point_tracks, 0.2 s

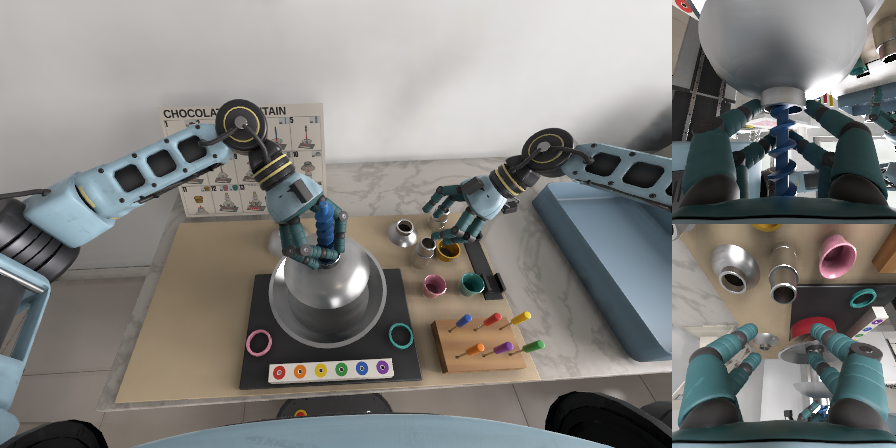R 218 -1 573, -57 50 65, 5 81 -59, 54, tips 19 -35 131, 19 35 131, -19 35 131, -19 -35 131. L -10 43 436, 55 80 25, 67 -60 44, 40, tips 19 27 131, 19 -29 131, -19 -8 126, -19 8 126. Base. Head -3 54. Camera 644, 0 -59 -81
0: (490.9, 189.6, 0.496)
1: (432.9, 209.1, 0.595)
2: (442.3, 237.1, 0.552)
3: (0.019, -0.035, 0.131)
4: (0.019, 0.035, 0.131)
5: (-0.019, 0.035, 0.131)
6: (-0.019, -0.035, 0.131)
10: (285.1, 187.9, 0.406)
11: (341.4, 238.0, 0.449)
12: (316.0, 262.0, 0.423)
13: (0.019, 0.027, 0.131)
14: (0.019, -0.029, 0.131)
15: (-0.019, -0.008, 0.126)
16: (-0.019, 0.008, 0.126)
base: (0.000, 0.000, 0.000)
head: (-0.047, 0.941)

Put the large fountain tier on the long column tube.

0: (490.9, 189.6, 0.496)
1: (432.9, 209.0, 0.595)
2: (442.3, 237.1, 0.552)
10: (285.7, 190.7, 0.411)
11: (338.3, 242.7, 0.451)
12: (319.5, 260.6, 0.431)
13: (0.019, 0.013, 0.128)
14: (0.019, -0.006, 0.125)
16: (-0.019, 0.007, 0.126)
head: (-0.049, 0.941)
